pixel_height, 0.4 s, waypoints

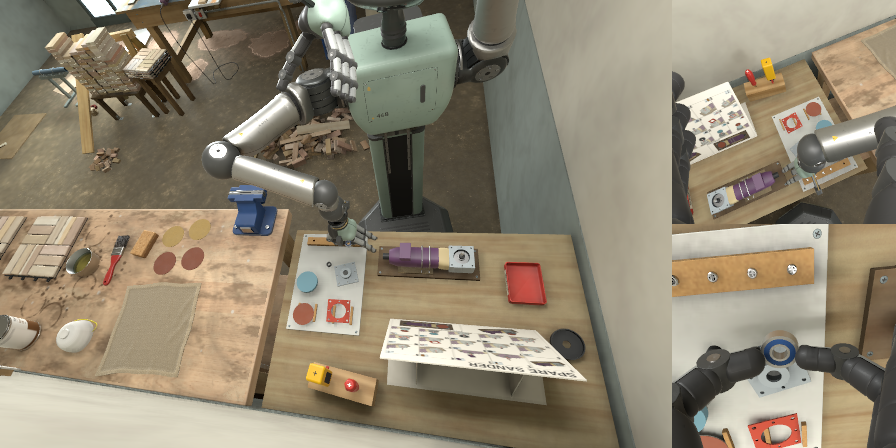R -165 1005 494, 4 100 -1, 99 -4 -13, 19, tips 0 -21 129, 23 85 143, 0 15 131, -23 85 142. L -124 380 508, -35 61 -71, -83 15 53, 126, tips 0 76 145, 23 -74 147, 0 -74 147, -23 -74 147. Base. Camera 1087, -18 85 49, 98 21 0

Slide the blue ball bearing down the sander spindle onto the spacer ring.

R377239126501503501485t500506497i500504497m500491496r500495502 L312086707500500500500 B500500500
